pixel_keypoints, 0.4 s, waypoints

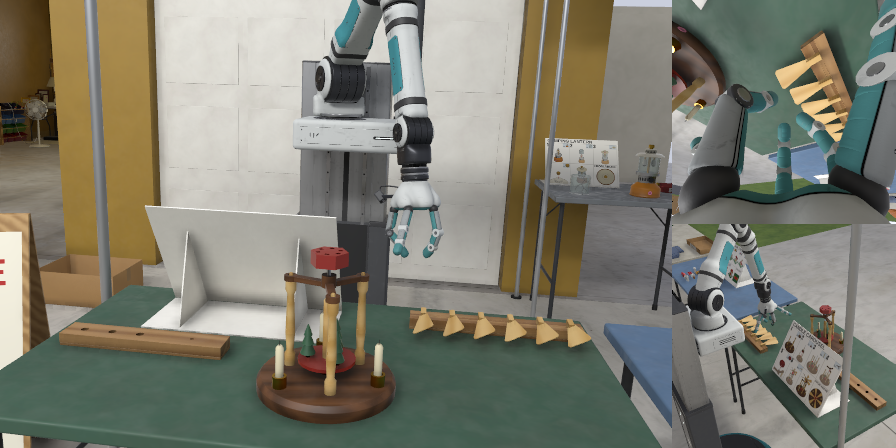R 173 57 1303, 4 100 6, 99 -3 -14, 34, tips 0 -25 147, 113 -37 129, 14 20 146, -14 20 146, -111 -36 130. Base. Camera 529, 3 -97 -22

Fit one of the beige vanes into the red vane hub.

R593490523576566541603569541t500499500i500500500m500500500r500500500l498499499 B500500500
